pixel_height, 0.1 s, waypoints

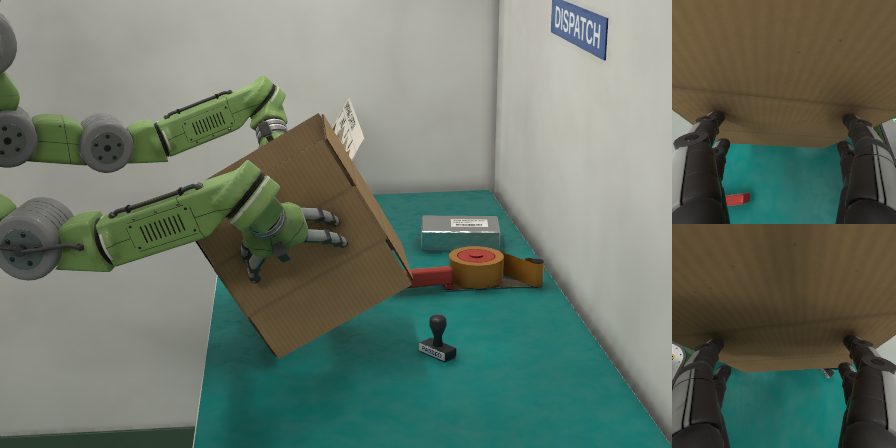R -79 544 1468, 21 60 77, 93 -37 3, 126, tips 18 -75 146, 18 74 146, -18 74 147, -18 -74 146. L -87 544 1702, 26 60 -75, -93 36 -3, 126, tips 18 74 147, 18 -75 146, -18 -74 147, -18 74 147. Base. Camera 765, -1 32 95, 100 2 0

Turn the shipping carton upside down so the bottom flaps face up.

R298253211495500518493t501504501i500496502m500500500r500501500 L298208211503498519491t501497501i500505502m500500500 B500500501
